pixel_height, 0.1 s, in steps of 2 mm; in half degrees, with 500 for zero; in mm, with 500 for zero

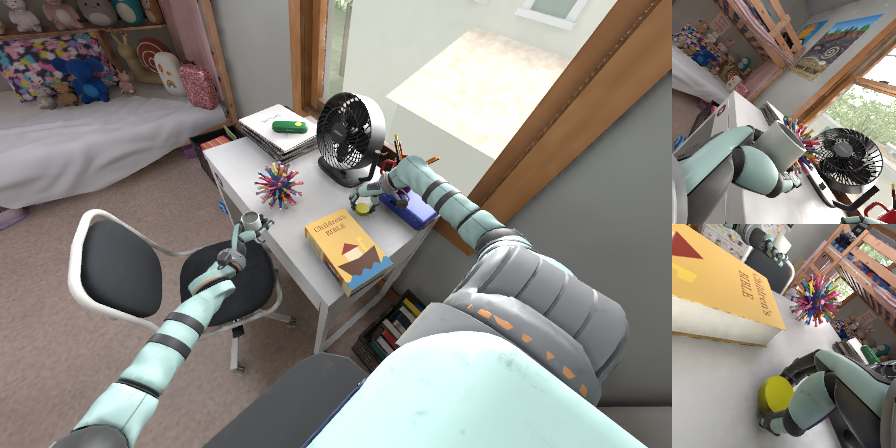R 144 574 513, 0 100 -1, -97 0 26, 39, tips 13 13 105, 18 65 105, 3 65 105. L -128 504 386, 82 -6 56, 56 -5 -83, 0, tips 14 -30 105, 19 -40 95, 5 -30 86. Camera 1336, 8 79 61, 100 -10 0

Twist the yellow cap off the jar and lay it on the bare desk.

R362207382500500500487t500499500i500501500m500501500 L267220416500500500501t502478493i498507496m501507494
